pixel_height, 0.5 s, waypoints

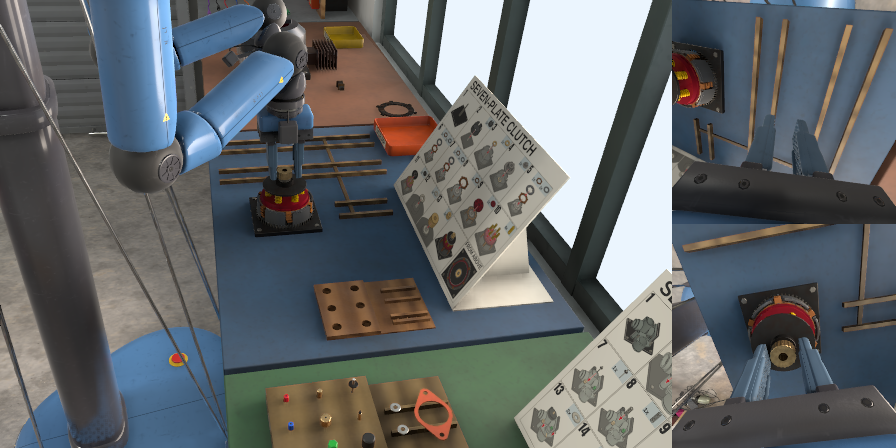R -69 593 1026, 0 100 0, 97 0 22, 36. L -111 601 1255, 6 94 -34, -16 34 93, 24. Base. Camera 697, 3 57 82, 100 -4 0

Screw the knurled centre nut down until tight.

R284169105500376500500 L272119097 B500500500
